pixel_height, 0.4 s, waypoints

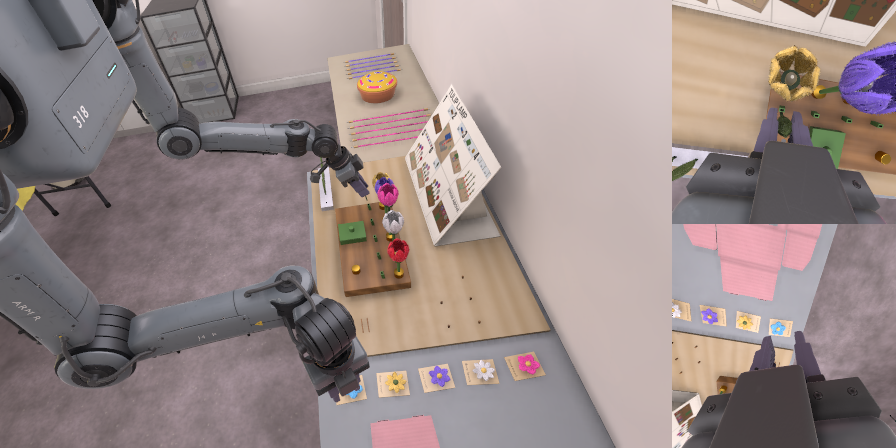R -83 717 279, 0 100 -1, -89 0 -45, 29. L -27 800 895, 42 91 3, 7 0 -100, 19. Base. Camera 928, -10 72 69, 99 13 0

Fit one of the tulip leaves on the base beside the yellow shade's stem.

R343386211 L362188125501500500499 B500500500
